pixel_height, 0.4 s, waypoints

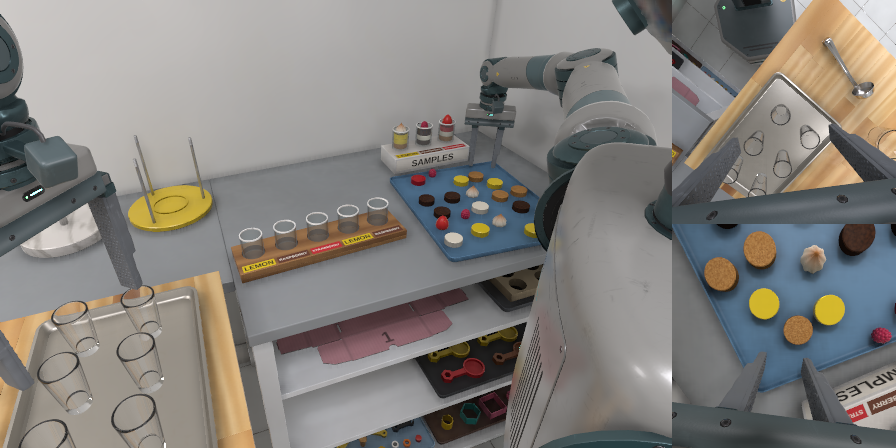R 408 599 1191, 0 100 0, -96 0 29, 51. L -270 322 319, 0 100 0, -37 0 -93, 128. Base. Camera 637, -2 56 83, 100 4 0

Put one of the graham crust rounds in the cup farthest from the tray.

R476167038 L078319315500500500500 B500500500
